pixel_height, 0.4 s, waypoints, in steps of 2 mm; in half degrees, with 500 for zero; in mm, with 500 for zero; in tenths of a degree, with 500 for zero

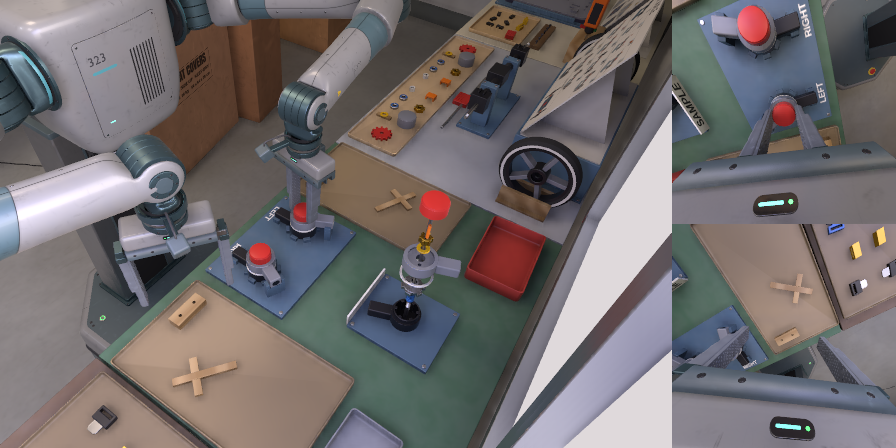R -221 694 483, 0 100 0, -94 0 -33, 128. L -38 764 734, -1 100 0, -72 -1 70, 42. Base. Camera 1642, 3 74 67, 100 -4 0

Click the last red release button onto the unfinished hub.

R186284474500500500500 L302208440500500499490 B499500500
